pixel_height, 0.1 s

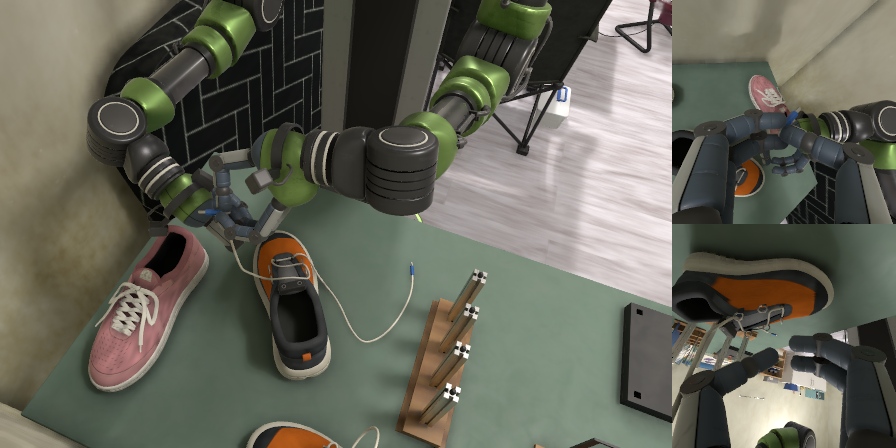R -112 633 409, 64 77 5, -35 23 91, 10, tips 0 -14 129, 12 13 130, -12 13 130. L -122 481 331, -75 64 -17, -55 -46 70, 0, tips 0 4 127, 12 -6 130, -12 -2 128. Base. Camera 790, 4 83 56, 100 -4 0

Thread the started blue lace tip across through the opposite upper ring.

R229259121506516505498t500502500i500498500m500498500 L234224287500500500500t500488491i500512493m500509494 B500500500
